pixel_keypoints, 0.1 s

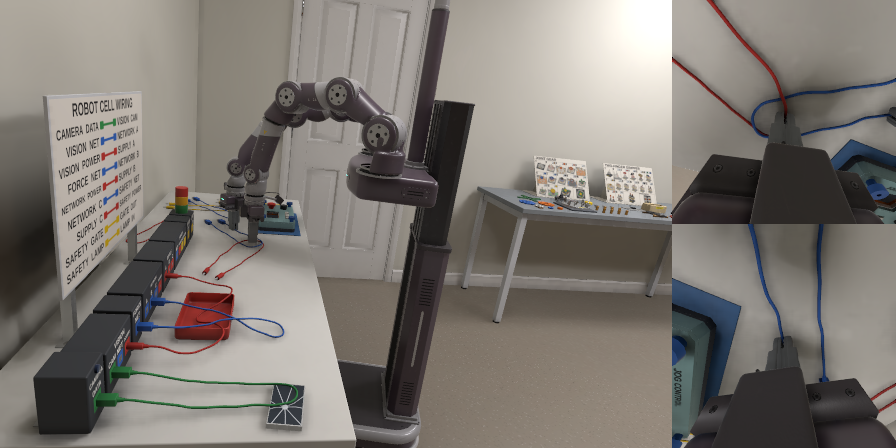R -377 9 1562, -12 95 29, -73 12 -68, 2. L -282 48 1432, -11 95 29, -36 -32 88, 3. Base. Camera 1322, 12 -95 -29

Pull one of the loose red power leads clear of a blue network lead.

R399455500399501497396503502 L418461496416511493417513499 B500500500
